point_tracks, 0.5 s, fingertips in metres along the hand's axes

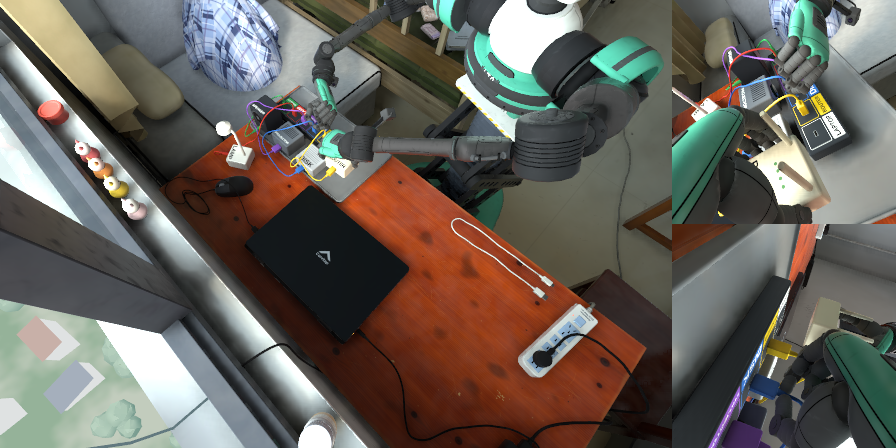R -75 -291 1024, -61 78 14, 72 62 -33, 0, tips 17 37 106, 19 52 107, 7 45 63, -10 43 56, -22 42 51. L 22 -186 925, 15 29 94, 72 62 -31, 63, tips 15 -8 124, 21 -86 125, 4 -86 125, -12 -85 122, -27 -85 110. Base. Camera 878, -3 -41 -91
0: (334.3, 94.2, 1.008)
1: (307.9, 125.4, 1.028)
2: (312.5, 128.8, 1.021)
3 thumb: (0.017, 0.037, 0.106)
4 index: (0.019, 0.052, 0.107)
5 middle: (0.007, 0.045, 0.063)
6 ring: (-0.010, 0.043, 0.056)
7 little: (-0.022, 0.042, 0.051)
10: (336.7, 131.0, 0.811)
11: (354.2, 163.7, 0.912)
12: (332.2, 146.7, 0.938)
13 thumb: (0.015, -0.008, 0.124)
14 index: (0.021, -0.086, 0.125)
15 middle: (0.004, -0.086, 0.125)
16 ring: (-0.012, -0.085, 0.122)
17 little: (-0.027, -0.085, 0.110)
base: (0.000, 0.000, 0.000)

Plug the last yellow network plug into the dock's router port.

0: (334.4, 96.1, 1.014)
1: (308.1, 127.1, 1.034)
2: (312.7, 130.6, 1.028)
3 thumb: (0.019, 0.046, 0.102)
4 index: (0.021, 0.044, 0.103)
5 middle: (0.006, 0.044, 0.064)
6 ring: (-0.011, 0.044, 0.055)
7 little: (-0.021, 0.042, 0.051)
10: (336.5, 130.9, 0.811)
11: (352.0, 162.1, 0.914)
12: (333.9, 148.1, 0.935)
13 thumb: (0.019, -0.068, 0.101)
14 index: (0.020, -0.050, 0.117)
15 middle: (0.005, -0.068, 0.122)
16 ring: (-0.012, -0.076, 0.121)
17 little: (-0.025, -0.083, 0.110)
